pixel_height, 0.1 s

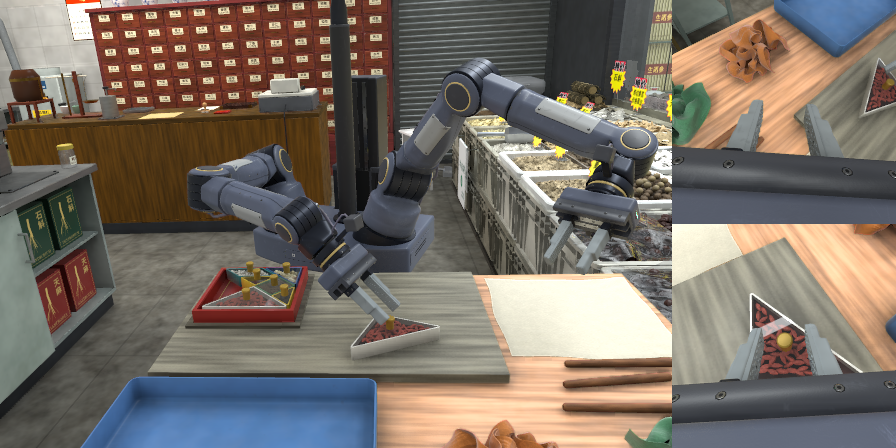R 64 454 800, 67 65 -36, -48 1 -88, 40. L 334 339 722, -62 59 -51, -64 0 77, 40. Camera 538, -2 34 94, 100 5 0

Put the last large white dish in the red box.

R388315073500500500500 L566259199
